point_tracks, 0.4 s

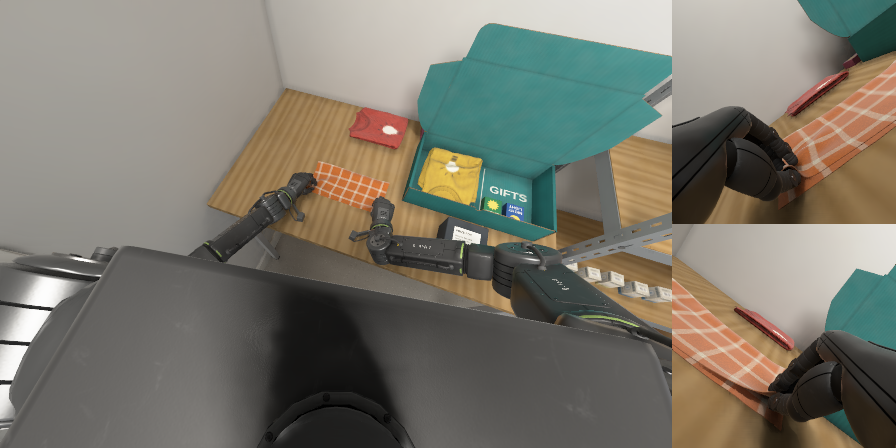R 131 -59 756, 0 -16 99, 22 -96 -16, 0, tips 11 32 105, 17 43 106, 3 45 105, -11 44 102, -23 46 92. L -81 -134 791, 35 -5 94, -36 91 18, 4, tips 12 -31 104, 18 -48 105, 3 -48 105, -11 -48 102, -23 -48 92. Base. Camera 1490, 0 -41 -91
0: (380.9, 209.0, 0.638)
1: (373.1, 208.4, 0.758)
2: (374.6, 202.6, 0.755)
3: (0.011, 0.032, 0.105)
4: (0.017, 0.043, 0.106)
5: (0.003, 0.045, 0.105)
6: (-0.011, 0.044, 0.102)
7: (-0.023, 0.046, 0.092)
10: (294.3, 180.7, 0.679)
11: (310.8, 188.3, 0.793)
12: (313.1, 181.9, 0.789)
13: (0.012, -0.031, 0.104)
14: (0.018, -0.048, 0.105)
15: (0.003, -0.048, 0.105)
16: (-0.011, -0.048, 0.102)
17: (-0.023, -0.048, 0.092)
base: (0.000, 0.000, 0.000)

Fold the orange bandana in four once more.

0: (380.5, 210.7, 0.625)
1: (371.7, 213.5, 0.747)
2: (375.1, 200.2, 0.740)
3: (0.013, 0.021, 0.105)
4: (0.017, 0.059, 0.105)
5: (0.003, 0.057, 0.106)
6: (-0.010, 0.056, 0.102)
7: (-0.023, 0.058, 0.092)
10: (292.2, 181.5, 0.666)
11: (308.3, 192.1, 0.782)
12: (312.6, 180.1, 0.775)
13: (0.012, -0.021, 0.105)
14: (0.018, -0.057, 0.106)
15: (0.003, -0.057, 0.105)
16: (-0.011, -0.058, 0.102)
17: (-0.023, -0.058, 0.092)
